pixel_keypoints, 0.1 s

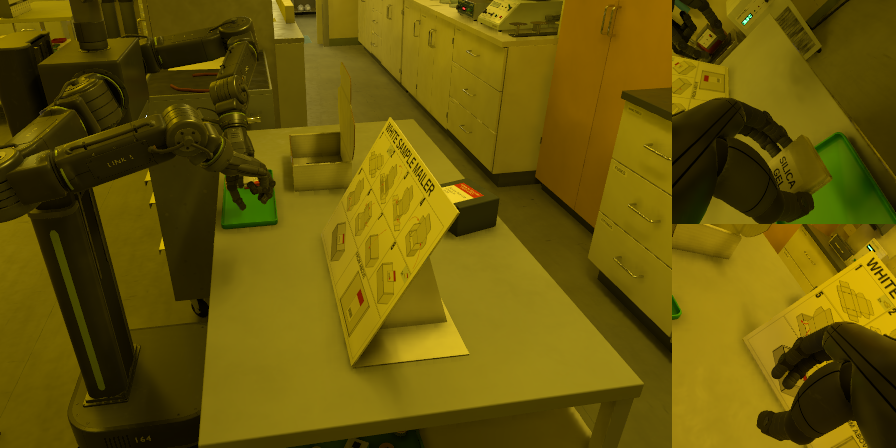R -158 -44 1040, 10 85 52, 83 -36 43, 28, tips 12 19 104, 20 60 105, 5 59 105, -8 34 56, -18 33 50. L -230 -102 1269, 3 87 48, -25 -46 85, 39, tips 13 -14 104, 20 -66 105, 5 -66 105, -8 -34 48, -18 -34 44. Base. Camera 621, -2 -87 -49

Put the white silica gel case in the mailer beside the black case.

R404376500404471499428456501t500500500m500500500r500500500l500500499 L406342510409411504414420516t501479496i499512498m500509498r500499499l500499499 B500500500
